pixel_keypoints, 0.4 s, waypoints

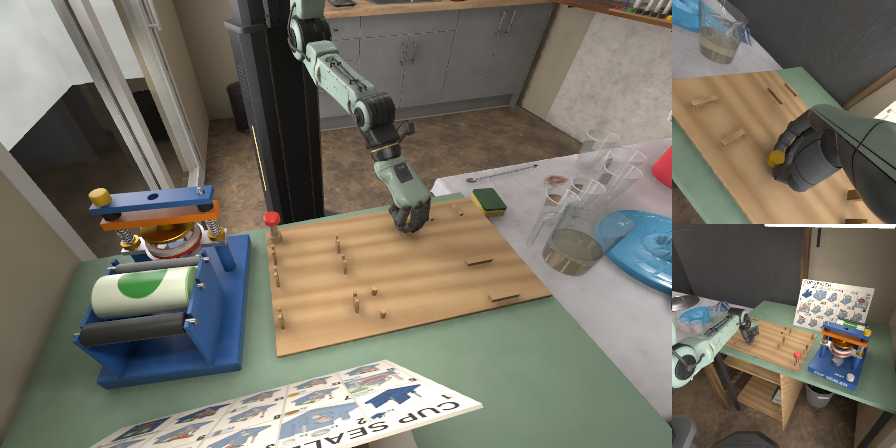R 163 -3 747, 1 72 69, 51 59 -62, 9, tips 19 40 148, 32 76 150, 8 59 148, -13 49 72. Camera 1328, -1 -72 -69

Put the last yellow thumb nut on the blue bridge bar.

R552415426544479431549486437t503513496i498489497m499498499r500502496
